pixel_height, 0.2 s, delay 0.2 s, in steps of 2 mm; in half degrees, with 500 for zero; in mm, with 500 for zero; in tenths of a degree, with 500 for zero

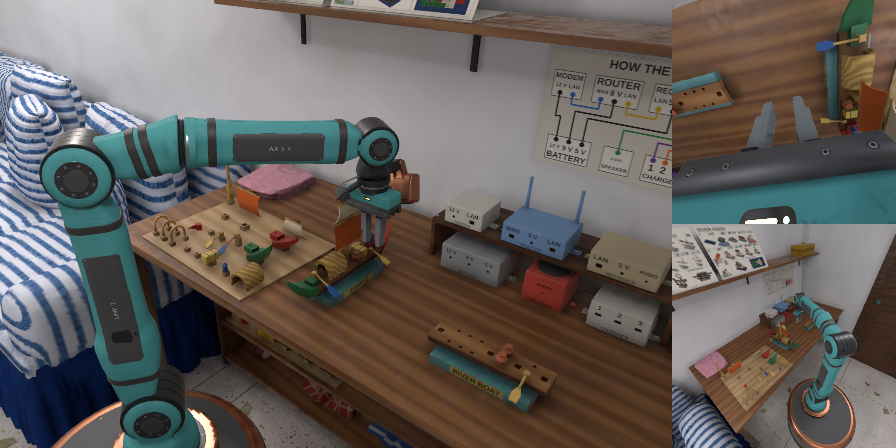R 78 600 1029, 2 100 0, -75 1 66, 24. Base. Camera 1609, 0 48 88, 100 1 0

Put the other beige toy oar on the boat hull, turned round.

R331215512501501500500 B500500500
